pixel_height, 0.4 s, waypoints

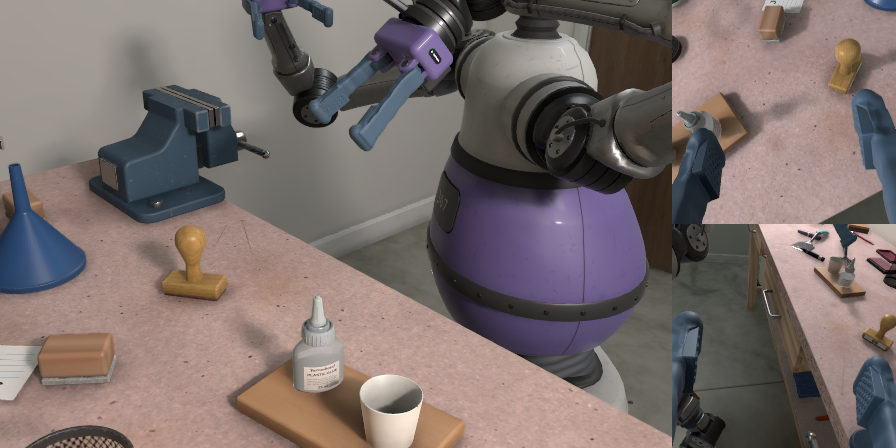R -66 200 1164, 42 27 -87, -91 9 -41, 100. L 8 227 741, -69 65 -33, -43 0 91, 86. Camera 447, 0 42 91, 100 0 0

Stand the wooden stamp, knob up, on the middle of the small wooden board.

R292021247 L216179142524490466487
